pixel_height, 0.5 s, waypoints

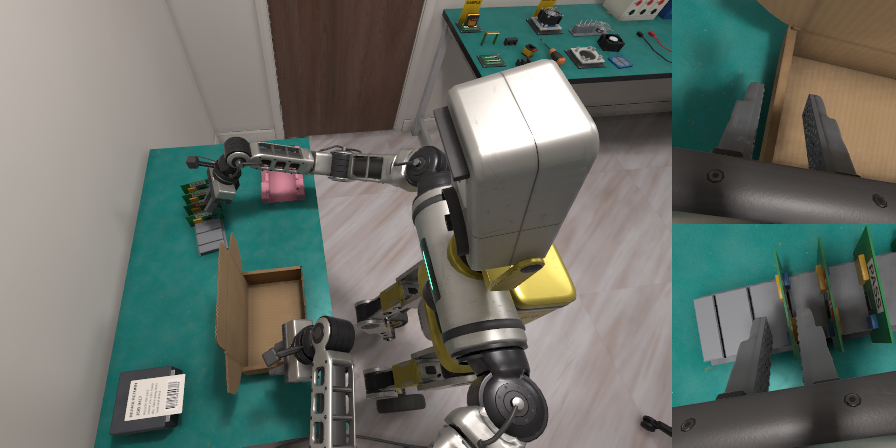R -331 800 533, -54 82 -19, -34 0 94, 20. L -101 773 115, -57 82 -8, -14 0 99, 32. Base. Camera 894, 3 86 51, 100 -4 0

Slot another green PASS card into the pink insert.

R212210058500500500500 L274360120 B500500500
